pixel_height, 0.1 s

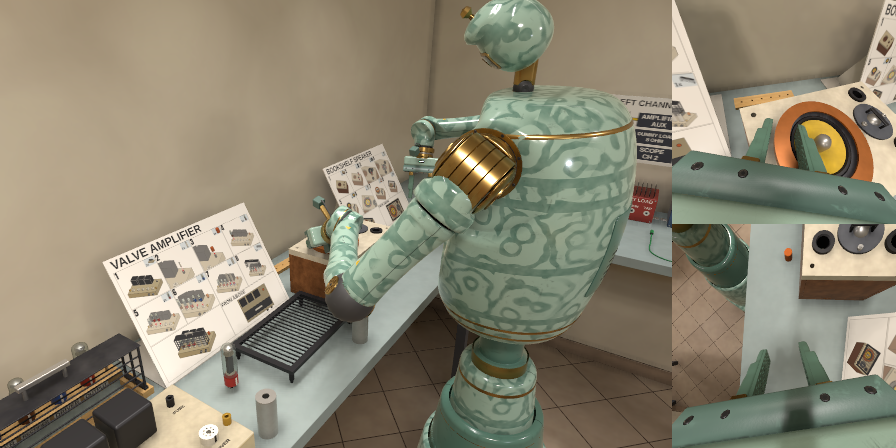R 267 528 1453, -9 94 -33, -96 0 28, 41. L -53 574 1202, -37 57 74, 89 0 45, 32. Base. Camera 735, 0 40 92, 100 0 0

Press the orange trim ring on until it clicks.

L315239167 B500500500
